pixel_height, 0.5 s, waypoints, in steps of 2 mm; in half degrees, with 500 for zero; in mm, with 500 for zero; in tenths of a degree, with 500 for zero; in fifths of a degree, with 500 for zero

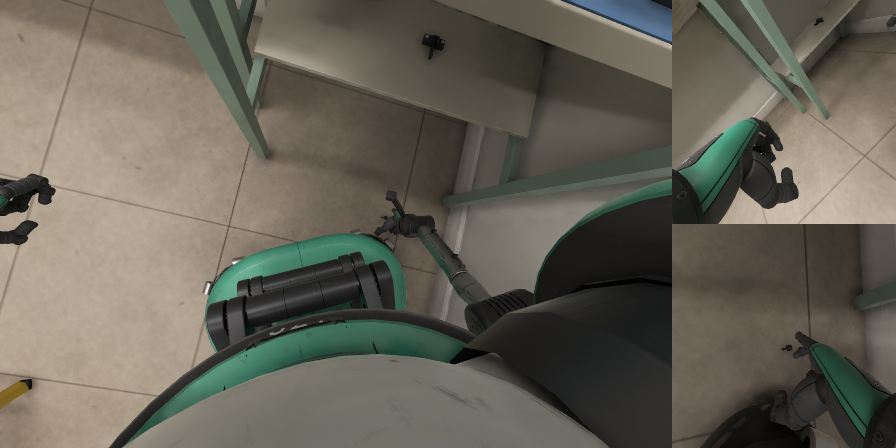R 263 853 6, -48 80 -36, 63 60 50, 90, tips 17 28 107, 27 144 96, 4 120 123, -9 40 66, -21 39 60. L -402 463 27, 0 100 0, -45 1 -89, 16, tips 17 -25 106, 17 -69 108, 7 -44 74, -10 -40 66, -21 -39 59. Base. Head -15 59. Camera 943, 13 99 2, 99 -13 0

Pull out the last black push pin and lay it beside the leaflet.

R377228039498502502499t499501500i501501499m500500500r500500500l500500500 L043212240500501499499t500500500i500500500m500500499r500499499l500500500 B500500500
